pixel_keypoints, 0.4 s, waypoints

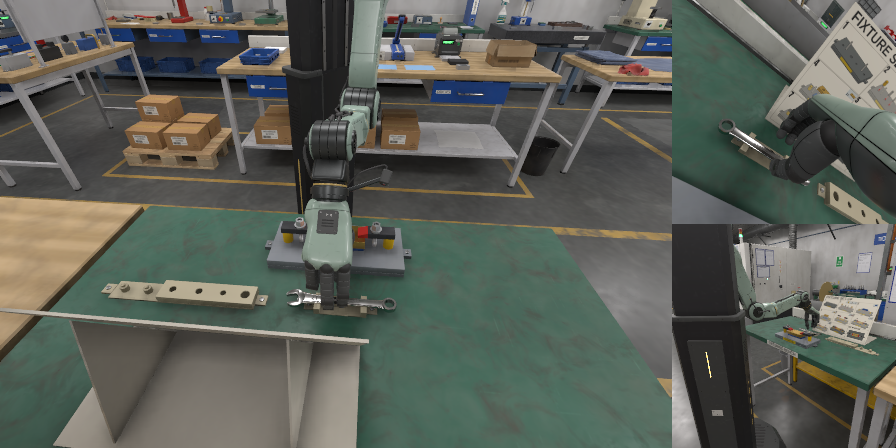R 2 117 584, 0 78 62, -9 62 -78, 38, tips 20 28 149, 31 85 150, 8 85 150, -13 48 80. Base. Camera 1367, 0 -78 -62

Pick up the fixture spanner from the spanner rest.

R500526514501583505498612519t500505500i500493500m500494500r500500500 B500500500
